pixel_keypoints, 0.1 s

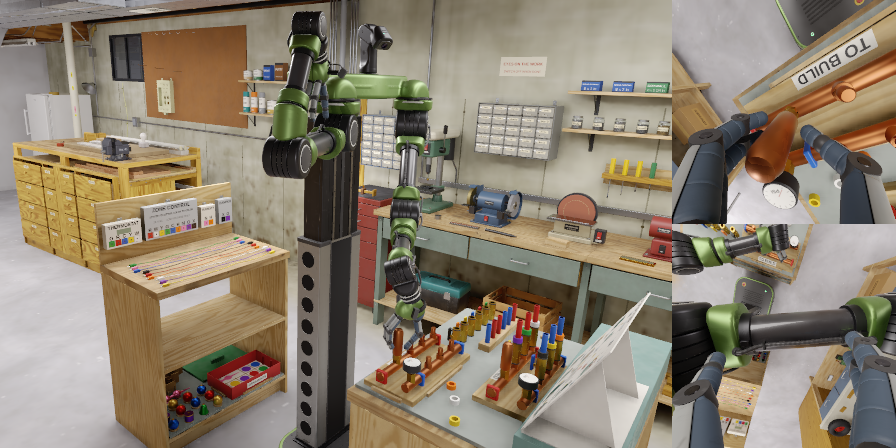R -51 -304 1425, -2 96 27, -30 25 -92, 126, tips 0 -75 146, 12 74 147, -12 74 147. L 188 358 1529, -27 94 20, 94 21 29, 36, tips 0 27 145, 12 -26 147, -12 -26 147. Base. Camera 1733, 3 -96 -27

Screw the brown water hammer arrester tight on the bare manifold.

R481269500 L569618510566675507557678494t500500500i500500500m500500500 B500500500
